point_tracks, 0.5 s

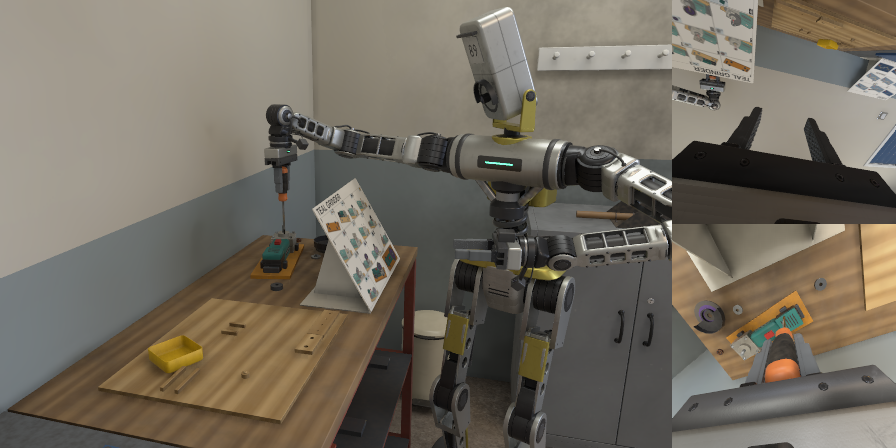R -157 -108 1569, 1 96 27, -41 25 -88, 29. L 270 54 1162, -99 -4 16, -16 27 -95, 60. Base. Camera 584, -1 -96 -27
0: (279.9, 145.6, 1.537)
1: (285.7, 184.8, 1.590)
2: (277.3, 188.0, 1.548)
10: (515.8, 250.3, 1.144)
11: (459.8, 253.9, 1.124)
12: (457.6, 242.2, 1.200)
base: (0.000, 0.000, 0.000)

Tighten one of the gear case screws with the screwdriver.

0: (283.8, 142.5, 1.607)
1: (287.8, 180.5, 1.657)
2: (283.1, 182.9, 1.621)
10: (515.9, 250.1, 1.144)
11: (459.8, 253.6, 1.125)
12: (457.7, 242.0, 1.201)
